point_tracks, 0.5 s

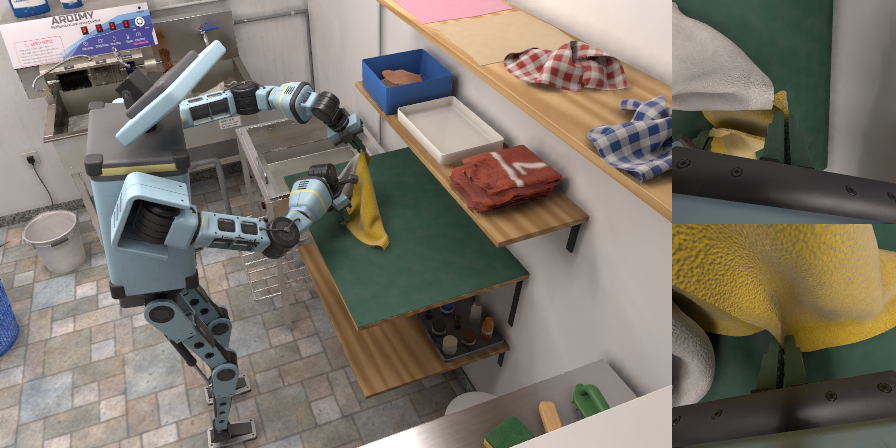R 36 -19 1884, 38 66 65, 49 45 -75, 4. L 84 -252 1843, 56 54 63, 83 -38 -40, 3. Base. Camera 2092, -5 -77 -64
0: (332.2, 193.0, 1.806)
1: (343.9, 215.9, 1.893)
2: (347.3, 219.0, 1.875)
10: (340.3, 124.1, 1.767)
11: (363.0, 146.1, 1.838)
12: (357.3, 149.1, 1.847)
base: (0.000, 0.000, 0.000)

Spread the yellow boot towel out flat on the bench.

0: (332.3, 188.4, 1.772)
1: (344.3, 212.0, 1.858)
2: (347.4, 214.6, 1.843)
10: (338.5, 121.1, 1.764)
11: (360.1, 144.3, 1.836)
12: (354.9, 146.8, 1.844)
